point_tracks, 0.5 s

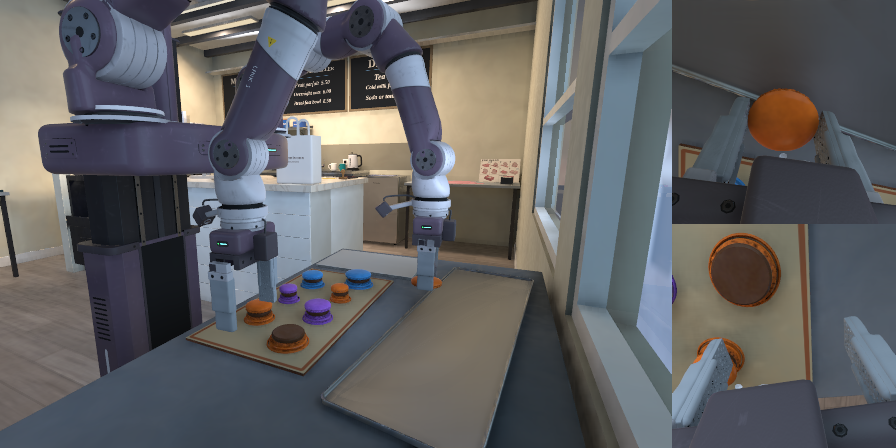R -130 123 529, 1 98 19, -36 18 -91, 94. L 175 103 678, 1 98 19, -36 18 -92, 55. Base. Camera 285, 0 -98 -18
0: (243.0, 226.8, 0.506)
1: (268.3, 291.9, 0.581)
2: (223.0, 322.0, 0.476)
10: (429.2, 215.0, 0.656)
11: (423.8, 283.3, 0.644)
12: (428.8, 270.9, 0.713)
base: (0.000, 0.000, 0.000)

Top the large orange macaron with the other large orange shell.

0: (213.3, 228.7, 0.409)
1: (248.0, 307.2, 0.483)
2: (185.3, 348.6, 0.378)
10: (372.6, 221.6, 0.592)
11: (365.5, 297.3, 0.581)
12: (377.2, 282.5, 0.649)
